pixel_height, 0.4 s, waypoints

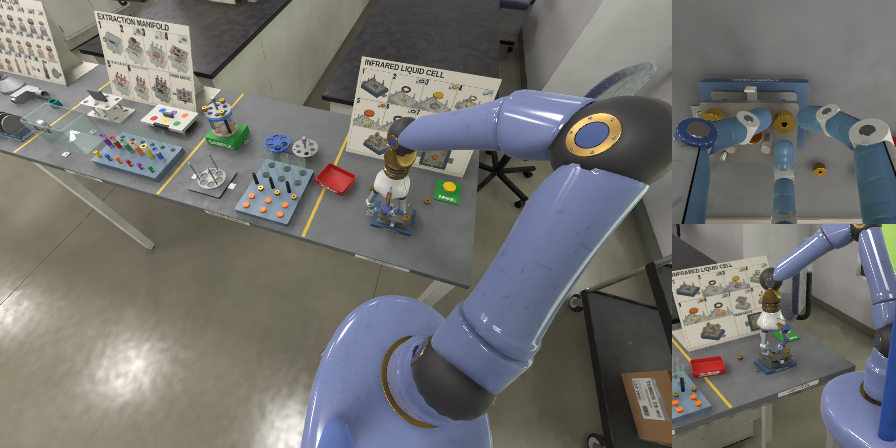R 140 622 441, -1 100 -1, -68 0 74, 25, tips 0 -20 147, 18 10 146, -17 10 146. Base. Camera 702, 0 85 53, 100 0 0

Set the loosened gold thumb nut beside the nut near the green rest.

R384210068500504500500t500500500i499500500m501499500 B500500500
